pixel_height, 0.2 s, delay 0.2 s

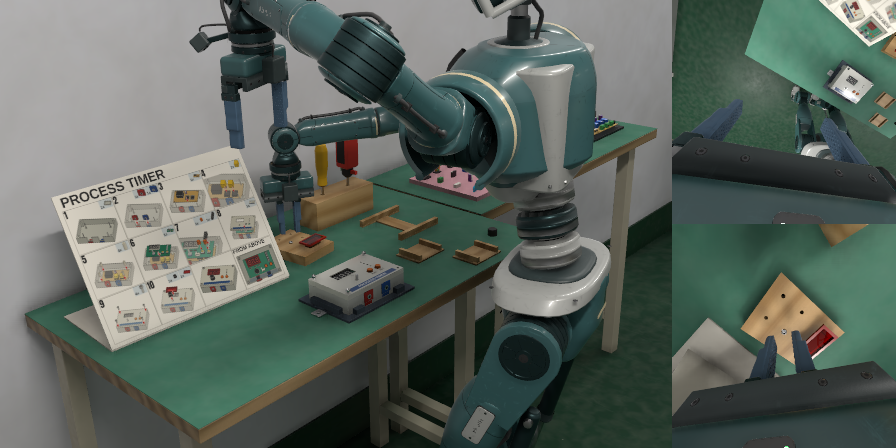R -136 757 1809, 0 100 -1, 97 0 26, 22. L -134 380 1300, 0 100 0, 48 0 88, 110. Base. Camera 818, -2 38 92, 100 4 0

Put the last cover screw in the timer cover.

R289236037501500501500 L258128438 B500500500
